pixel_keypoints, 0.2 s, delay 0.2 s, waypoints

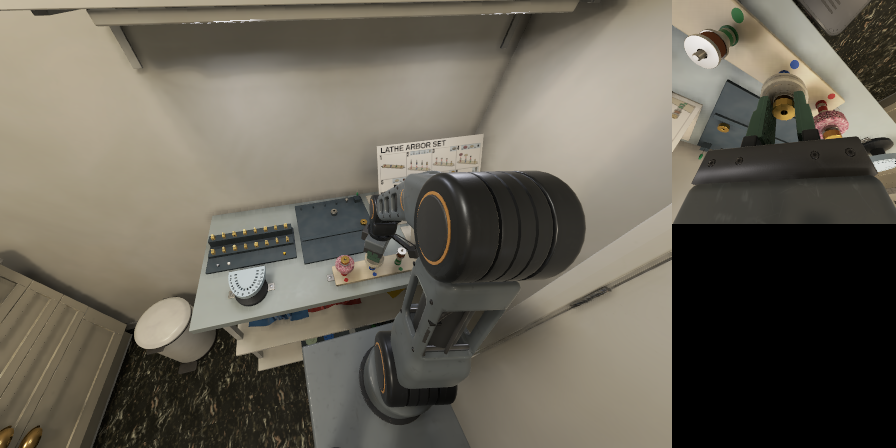R 121 88 678, 0 66 75, -47 66 -59, 26. Base. Camera 664, 0 -67 -75

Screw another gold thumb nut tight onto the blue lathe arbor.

R545503501547539489530545513 B500500500
